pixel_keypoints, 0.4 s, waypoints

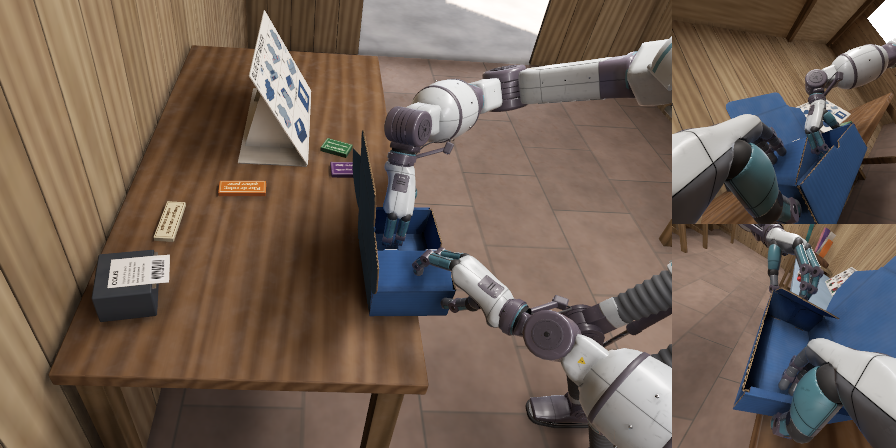R 145 17 1291, -4 66 75, -24 72 -65, 37, tips 20 26 153, 30 83 153, 6 84 154. L 203 121 1081, -50 19 84, 53 84 13, 71, tips 21 -13 153, 30 -107 154, 5 -102 154. Base. Camera 1673, 7 -74 -67

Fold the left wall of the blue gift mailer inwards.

R566462505560504502557522510t501508499i500502501m500501501 L635568506610615500587562515t500496500i500502501m500501500 B500500500
